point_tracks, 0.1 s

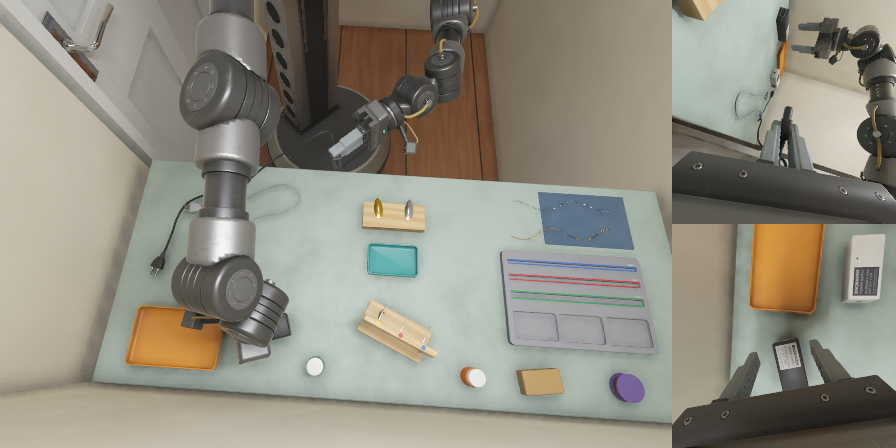R -168 203 650, -28 40 87, -24 -91 34, 70. L 0 -148 726, -80 60 -6, -9 -22 -97, 12. Camera 753, 1 -33 -94
0: (249.6, 321.6, 0.546)
1: (248.8, 356.7, 0.635)
2: (241.4, 308.0, 0.666)
10: (380.8, 118.8, 0.734)
11: (334.5, 148.8, 0.710)
12: (335.9, 155.1, 0.741)

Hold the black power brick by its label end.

0: (249.6, 321.4, 0.546)
1: (248.8, 356.6, 0.635)
2: (241.4, 307.8, 0.665)
10: (380.9, 118.8, 0.734)
11: (334.9, 149.9, 0.716)
12: (335.7, 154.0, 0.735)
